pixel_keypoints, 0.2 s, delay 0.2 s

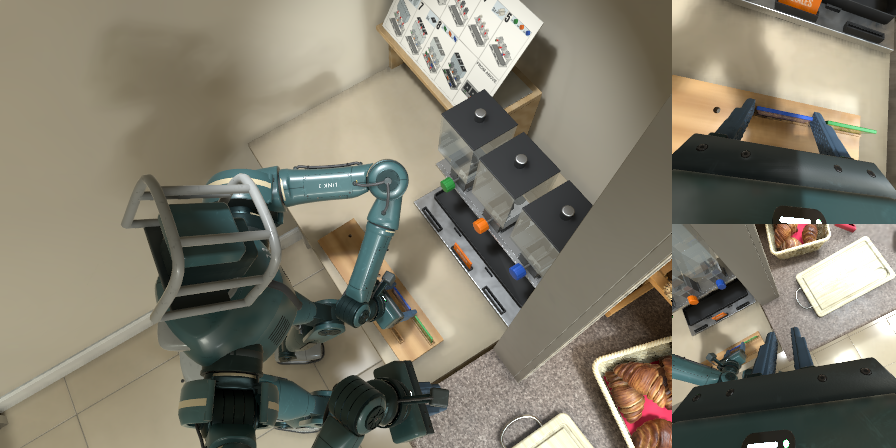R 162 286 901, 64 20 74, 25 86 -45, 20. L 165 190 1387, 61 -1 79, 54 74 -41, 78. Base. Camera 1392, -11 -42 -90

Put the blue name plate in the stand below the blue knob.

R556763500 L537620502574632503554590500 B500500500
